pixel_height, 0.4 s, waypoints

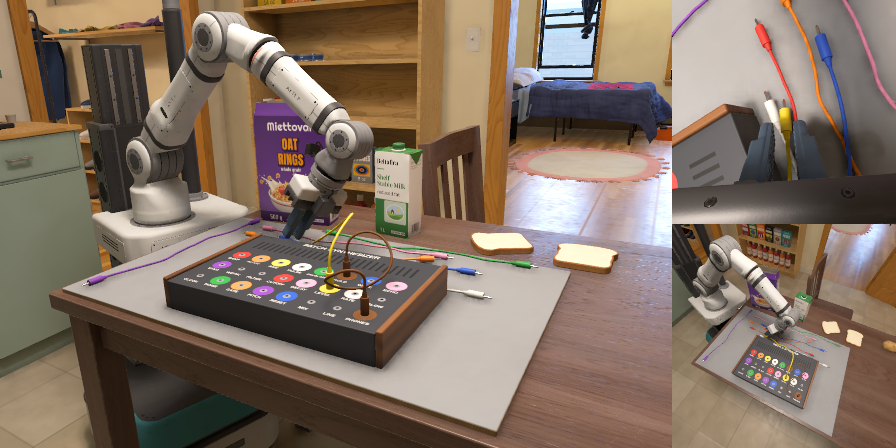R -95 332 1004, -52 83 20, 74 32 59, 16. Base. Camera 392, -1 30 95, 100 3 0

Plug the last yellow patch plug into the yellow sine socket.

R286243034499498498500 B500500500
